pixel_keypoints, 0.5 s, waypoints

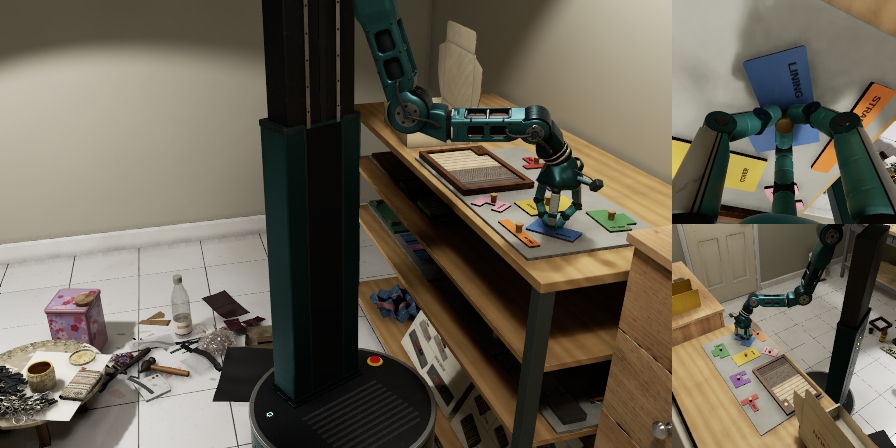R 490 -3 1515, 1 90 43, -100 5 -8, 9, tips 0 -12 151, 11 6 151, -11 7 151. Base. Camera 675, -1 -91 -42

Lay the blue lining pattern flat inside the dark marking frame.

R723407493721482493712482493t500513493i484491490m517490489 B500500500
